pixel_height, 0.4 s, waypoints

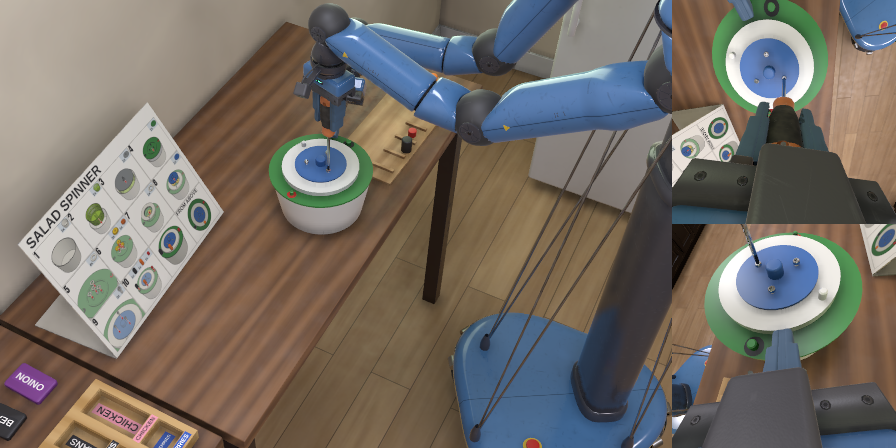R -2 1326 1479, -22 57 -79, -97 -1 26, 0. L -11 1180 1354, 0 100 1, 71 1 -70, 33. Base. Camera 1458, 0 74 67, 100 0 0

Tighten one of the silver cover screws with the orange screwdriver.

R332132127501500499501 L327120272499608499468 B500500500
